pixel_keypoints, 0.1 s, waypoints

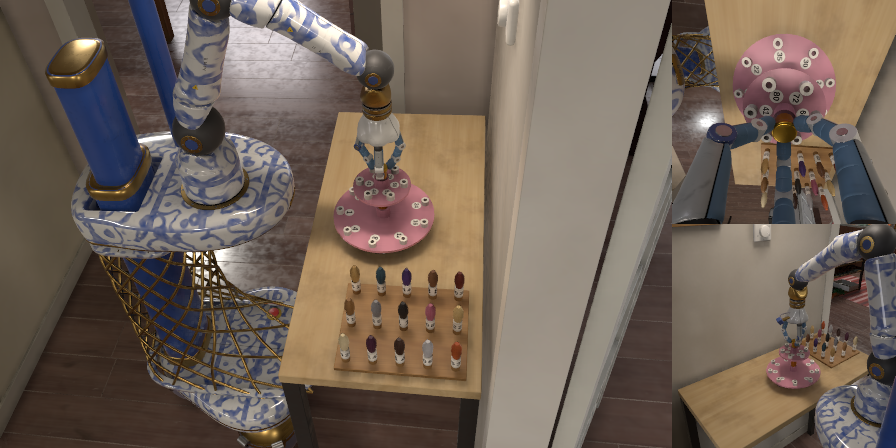R 96 -123 1566, 9 68 73, 83 35 -43, 24, tips 0 -20 146, 17 11 146, -17 9 146. Base. Camera 2070, -9 -68 -73

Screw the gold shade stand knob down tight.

R541348501540407501547419501t500516492i479487488m521490488 B500500500
